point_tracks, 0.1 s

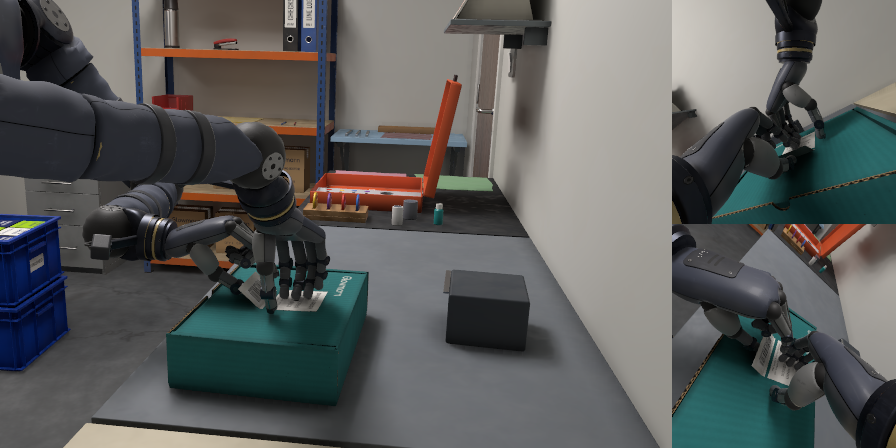R -73 94 857, 0 98 21, 32 -20 93, 40, tips 15 19 124, 21 74 126, 4 74 125, -13 75 122, -27 77 110. L -105 77 888, 71 70 3, -70 70 15, 12, tips 15 -29 125, 15 -69 127, 6 -43 74, -10 -40 66, -21 -39 60. Base. Camera 386, 3 -97 -24
0: (278.1, 204.6, 0.833)
1: (269.9, 301.7, 0.830)
2: (288.4, 288.0, 0.885)
3: (0.015, 0.019, 0.124)
4: (0.021, 0.074, 0.126)
5: (0.004, 0.074, 0.125)
6: (-0.013, 0.075, 0.122)
7: (-0.027, 0.077, 0.110)
10: (194.3, 217.2, 0.884)
11: (249.6, 287.6, 0.890)
12: (265.7, 271.3, 0.885)
13: (0.015, -0.029, 0.125)
14: (0.015, -0.069, 0.127)
15: (0.006, -0.043, 0.074)
16: (-0.010, -0.040, 0.066)
17: (-0.021, -0.039, 0.060)
base: (0.000, 0.000, 0.000)

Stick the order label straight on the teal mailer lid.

0: (277.2, 211.6, 0.835)
1: (267.4, 308.8, 0.829)
2: (286.4, 295.2, 0.886)
4: (0.022, 0.076, 0.126)
6: (-0.013, 0.076, 0.122)
7: (-0.027, 0.078, 0.110)
10: (191.4, 217.3, 0.884)
11: (244.3, 290.0, 0.891)
12: (265.1, 269.0, 0.884)
13: (0.017, -0.019, 0.126)
14: (0.015, -0.068, 0.127)
15: (0.006, -0.044, 0.074)
16: (-0.010, -0.041, 0.065)
